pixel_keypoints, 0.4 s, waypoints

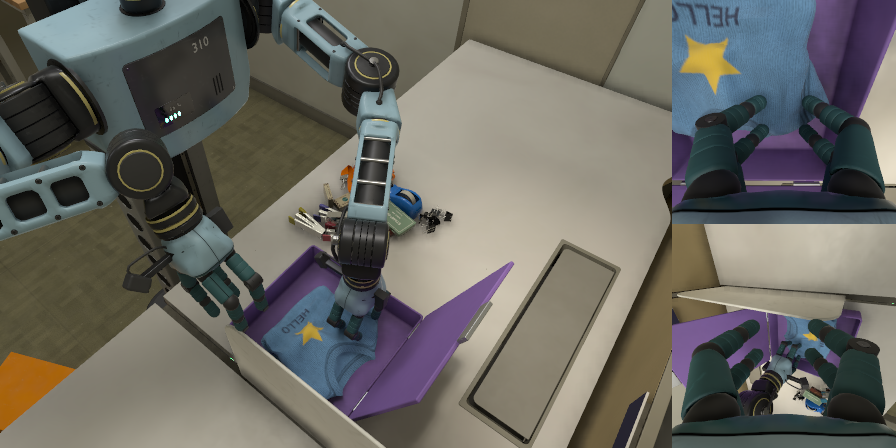R -133 107 630, 37 79 50, -69 -12 71, 49, tips 19 -33 131, 19 33 131, -19 32 131, -19 -33 131. L 40 169 857, 0 64 77, 62 -60 50, 36, tips 19 26 131, 19 -26 131, -19 -26 131, -19 26 131. Base. Camera 1563, 0 -64 -77

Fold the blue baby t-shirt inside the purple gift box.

R352514500415630497384610502t500500500i500500500m500500500r500500500 L523592516529631512513660516t500500500i500500500m500500500r500501500
